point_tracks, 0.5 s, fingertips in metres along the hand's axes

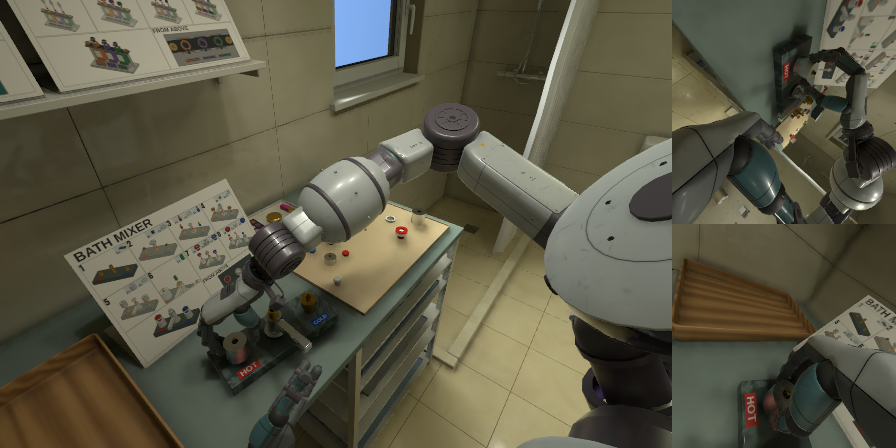R -218 255 740, 2 83 55, -99 8 -8, 42, tips 22 25 153, 34 87 155, 9 88 154. L -52 254 575, 50 -82 27, 3 -29 -96, 119, tips 21 14 152, 30 -130 154, 6 -130 154. Base. Camera 1504, -1 -83 -56
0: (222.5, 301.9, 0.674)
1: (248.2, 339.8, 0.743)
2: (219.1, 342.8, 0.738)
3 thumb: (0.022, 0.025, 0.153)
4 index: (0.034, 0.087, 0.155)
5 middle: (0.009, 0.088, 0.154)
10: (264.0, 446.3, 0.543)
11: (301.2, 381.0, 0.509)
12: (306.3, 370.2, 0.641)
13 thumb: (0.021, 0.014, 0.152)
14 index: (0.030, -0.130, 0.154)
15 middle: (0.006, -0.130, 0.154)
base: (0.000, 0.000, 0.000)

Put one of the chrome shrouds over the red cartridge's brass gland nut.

0: (223.5, 304.4, 0.678)
1: (245.5, 342.4, 0.746)
2: (223.4, 344.6, 0.742)
3 thumb: (0.023, 0.040, 0.151)
4 index: (0.033, 0.080, 0.153)
5 middle: (0.009, 0.083, 0.153)
10: (264.2, 446.1, 0.543)
11: (301.5, 380.9, 0.509)
12: (306.5, 370.1, 0.642)
